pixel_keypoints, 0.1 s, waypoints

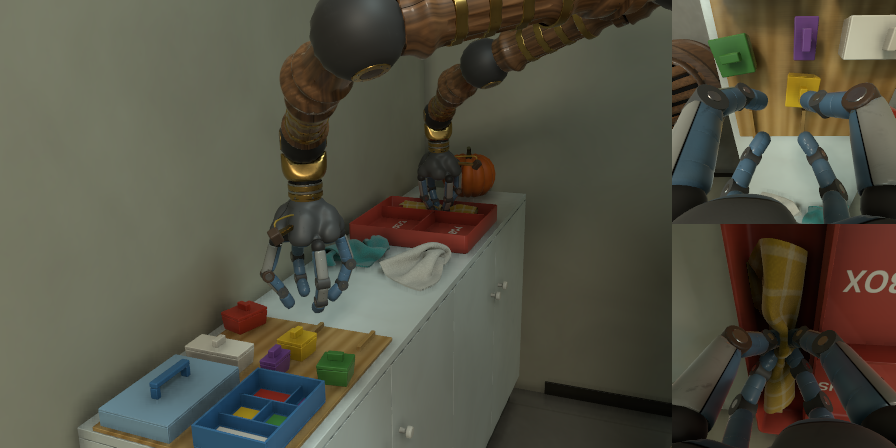R 304 -42 2143, 8 92 38, -94 20 -29, 7, tips 0 -14 179, 13 1 181, -1 12 181, -17 -2 177. L -45 127 1313, 4 96 29, -94 13 -31, 59, tips 0 39 179, 39 0 179, 0 -39 179, -39 0 179. Base. Camera 1391, -4 -96 -29

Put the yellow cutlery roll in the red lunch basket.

R602416501609473501597477499t500491500i509499498m501510498r494502501 L471509500451611499496599500t500500500i500500500m500500500r500500500 B500501500
